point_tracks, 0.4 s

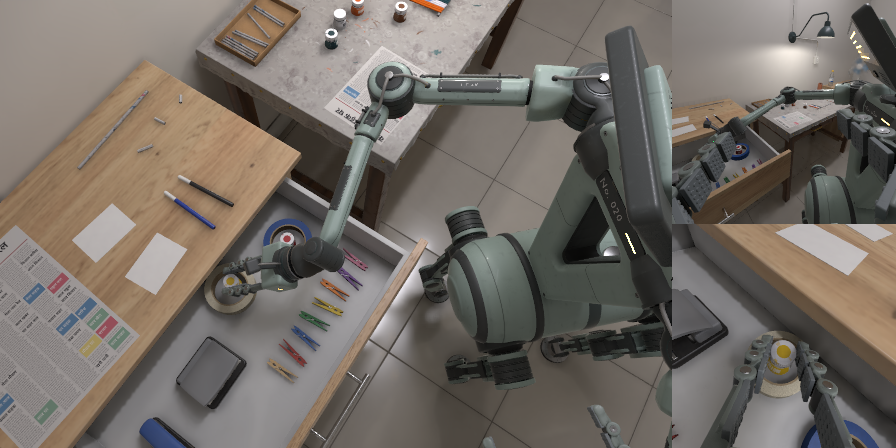R -213 116 995, -78 25 57, -3 -93 37, 30. L 240 234 572, -27 -87 41, 93 -35 -13, 116. Camera 1065, 0 -36 -93
0: (272.9, 267.8, 0.927)
1: (231.0, 291.3, 0.986)
2: (232.1, 267.6, 1.005)
10: (587.8, 536.3, 0.523)
11: (595.6, 403.5, 0.564)
12: (482.7, 437.8, 0.581)

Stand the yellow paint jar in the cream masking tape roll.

0: (267.7, 270.7, 0.958)
1: (227.4, 292.1, 1.018)
2: (228.4, 271.7, 1.035)
10: (587.6, 536.3, 0.523)
11: (595.4, 403.5, 0.564)
12: (482.5, 437.9, 0.581)
